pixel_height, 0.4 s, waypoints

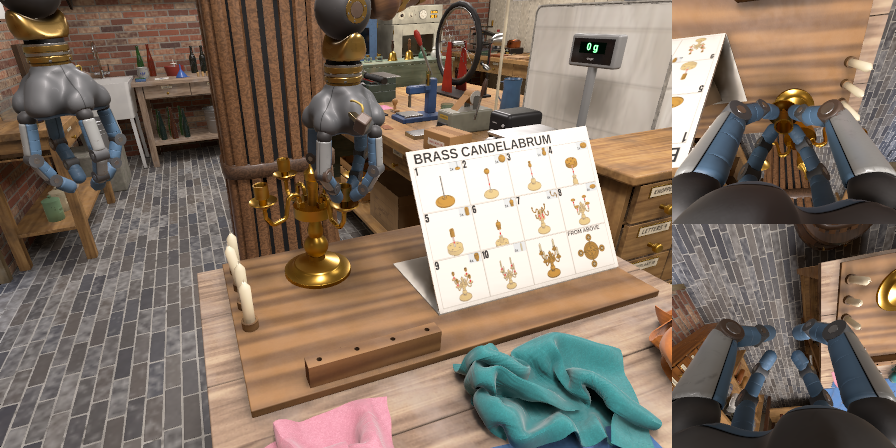R -431 231 688, 0 100 0, 81 0 -58, 40, tips 0 -30 179, 30 0 179, 0 30 179, -30 0 179. L 2 277 705, -3 100 4, -53 2 -85, 26, tips 0 22 179, 22 0 179, 0 -23 179, -23 -1 179. Base. Camera 515, -2 44 90, 100 4 0

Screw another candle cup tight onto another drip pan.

R086176284500500500501i500500500m500500500r500500500 L343187238502423496506t500504500i504500500m500498500r497500500 B500500500
